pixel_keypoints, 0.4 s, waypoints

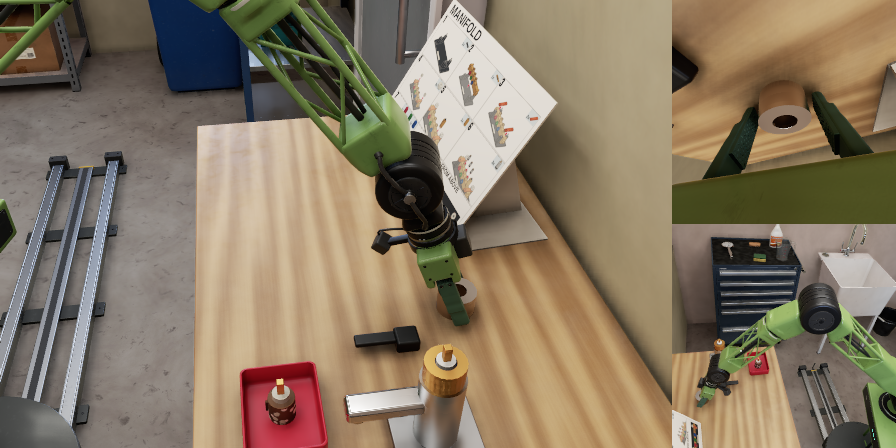R 184 114 1010, 37 74 57, 6 -63 78, 70. Camera 1616, 0 -78 -63

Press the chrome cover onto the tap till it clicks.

R598528502622632518619596487
